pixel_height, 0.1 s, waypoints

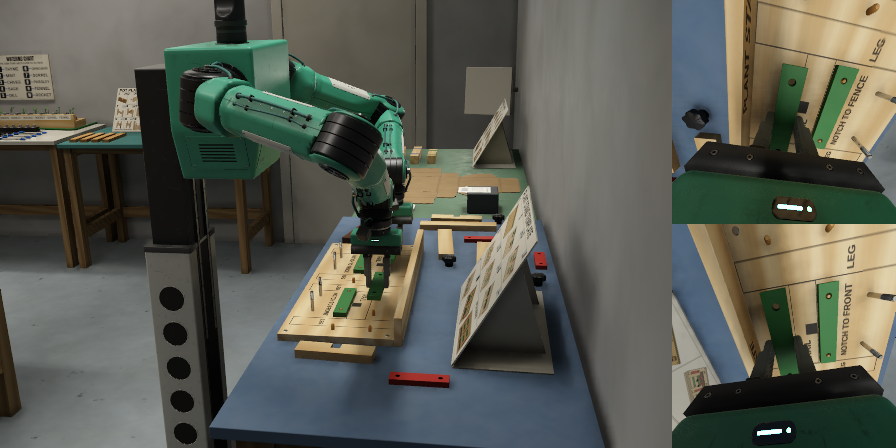R 74 603 1555, 0 100 0, -98 0 17, 29. L 126 620 1843, 0 100 0, -98 0 19, 29. Base. Camera 681, -1 29 96, 100 3 0

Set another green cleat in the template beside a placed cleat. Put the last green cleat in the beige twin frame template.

R376288058500500500487 L389251054500500500487 B500500500
